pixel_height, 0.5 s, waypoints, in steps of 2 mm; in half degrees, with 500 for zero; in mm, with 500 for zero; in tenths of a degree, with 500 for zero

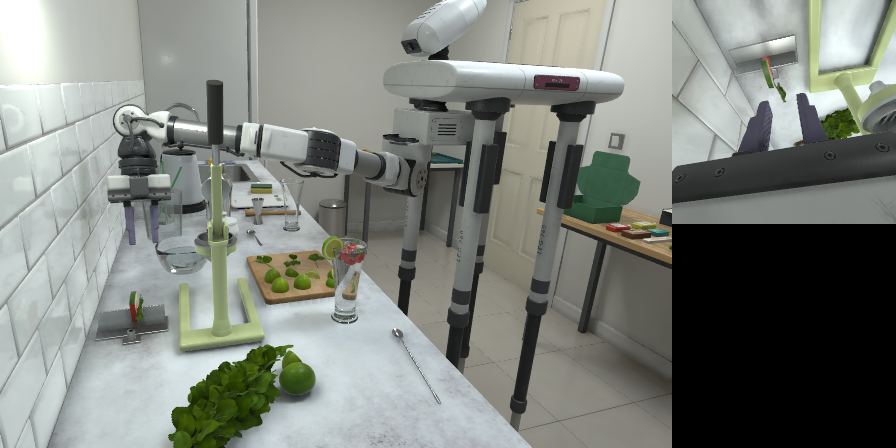R -362 299 822, 12 94 -32, 93 0 37, 29. Base. Camera 1376, 1 30 96, 100 -4 0

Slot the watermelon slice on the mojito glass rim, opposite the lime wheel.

R139243538498504500500 B500500500
